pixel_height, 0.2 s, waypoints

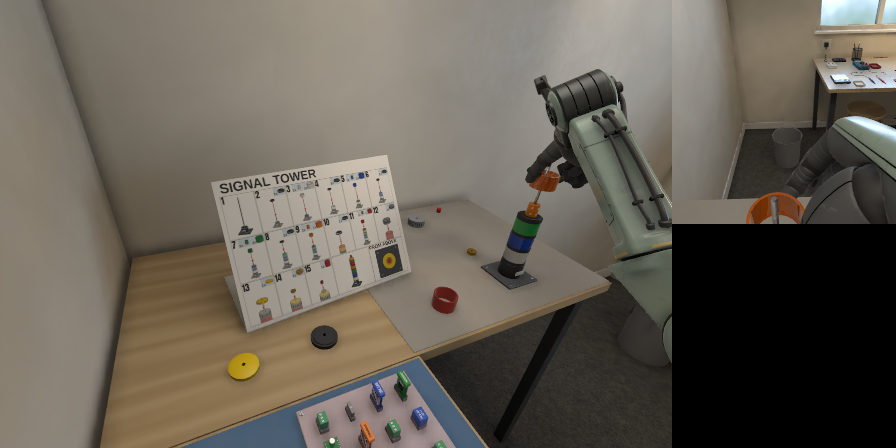R 468 243 663, -6 81 58, 100 0 10, 30, tips 19 22 149, 19 88 150, 8 54 76, -14 52 67. Base. Camera 515, 2 50 87, 100 -4 0

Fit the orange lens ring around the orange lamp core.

R540193230501500501485t501511499i501489499m500499501r500500500
